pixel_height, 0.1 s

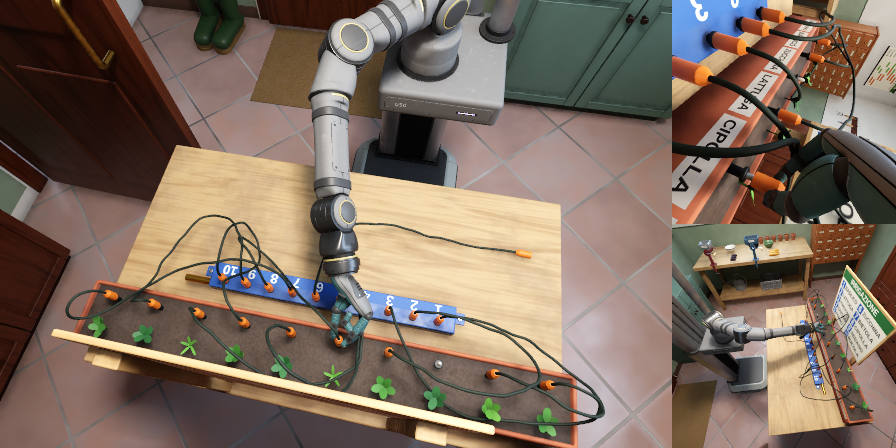R -26 756 126, -46 53 -72, 83 -5 -56, 2, tips 13 29 104, 13 51 105, 6 37 52. Base. Camera 892, -4 91 42, 100 4 0

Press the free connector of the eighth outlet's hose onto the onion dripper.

R338336125497500495498t502515495i503485494m500500501 B500500500
